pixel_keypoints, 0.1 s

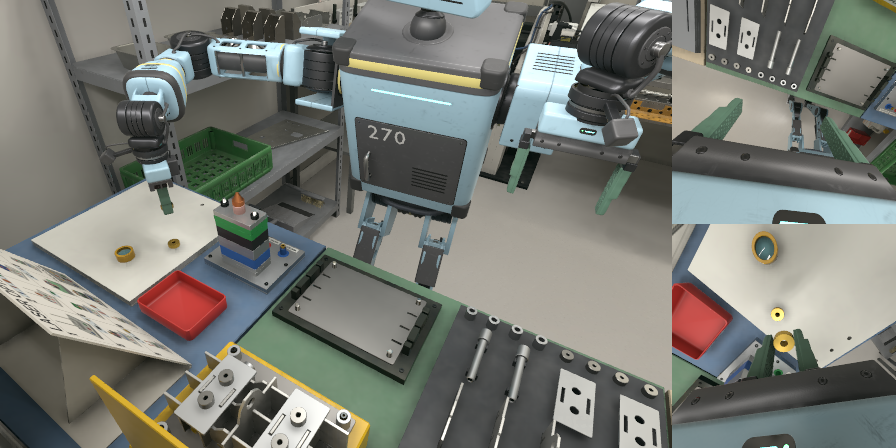R -392 -44 911, -2 80 61, -46 -55 70, 27. L 322 -44 576, -4 79 61, -91 -28 31, 110. Base. Camera 648, 3 -79 -61

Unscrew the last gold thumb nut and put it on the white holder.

R308412526319486525322471522
